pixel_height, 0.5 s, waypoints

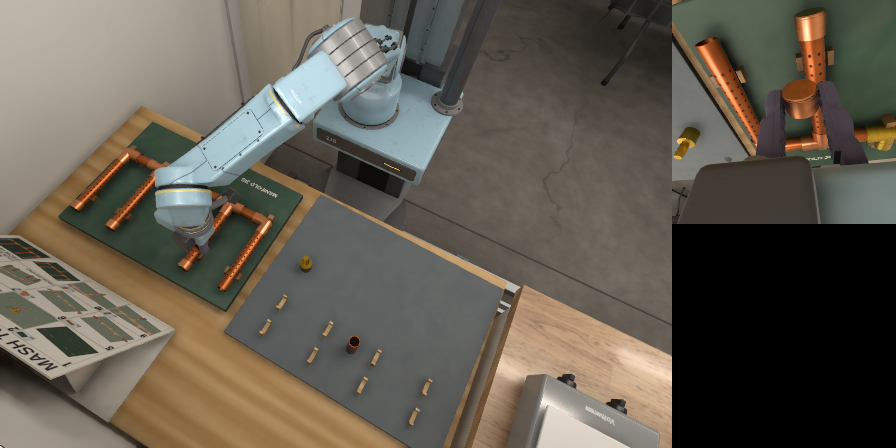R -216 789 366, -5 100 -6, -88 -2 47, 26. Base. Camera 883, 6 88 47, 100 -7 0

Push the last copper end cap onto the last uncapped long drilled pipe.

R214290082500500500475
